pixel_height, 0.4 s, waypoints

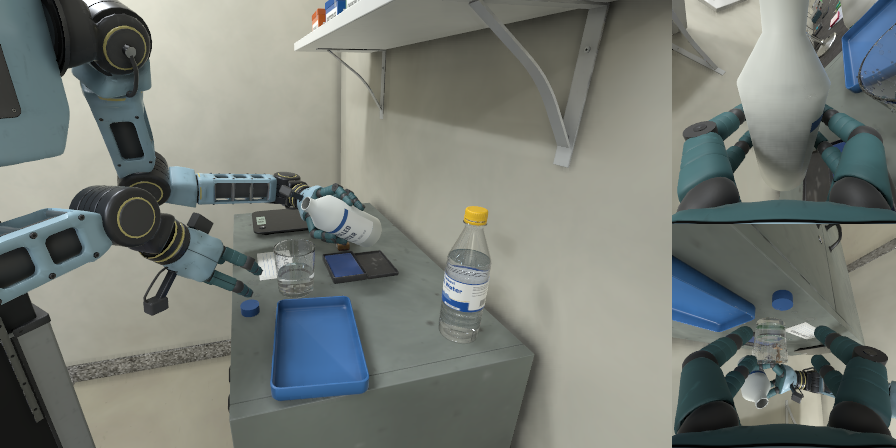R -171 294 506, 33 71 62, -88 0 47, 63, tips 19 -40 130, 19 39 131, -19 40 131, -19 -40 131. L 17 262 662, 63 9 -77, -45 85 -27, 57, tips 19 36 130, 19 -37 131, -19 -39 131, -19 38 131. Camera 387, 0 38 93, 100 0 0

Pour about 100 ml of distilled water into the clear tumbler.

R197291096500500500501t500500500i500500500m500500500r500500500 L353211161482496528485t500468490i500547481m500549481r500452481
